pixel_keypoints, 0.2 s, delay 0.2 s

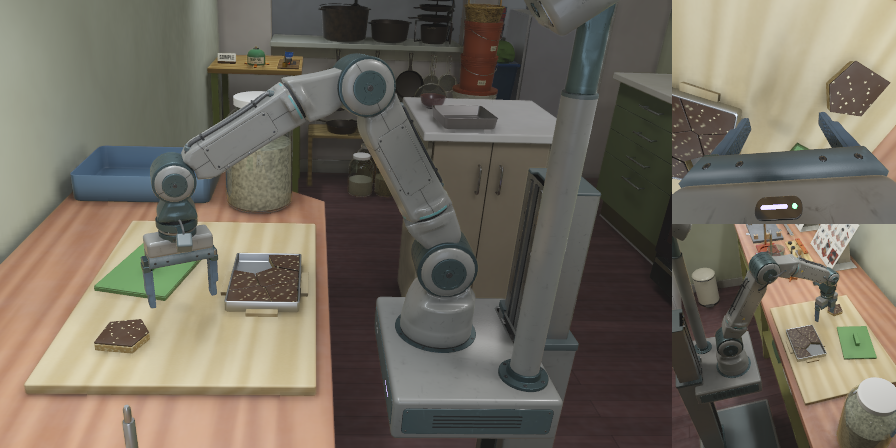R -276 126 1091, -3 91 42, -90 16 -42, 98. Base. Camera 649, 3 -91 -41

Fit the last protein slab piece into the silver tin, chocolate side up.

R293538450335618456266645447 B500500500
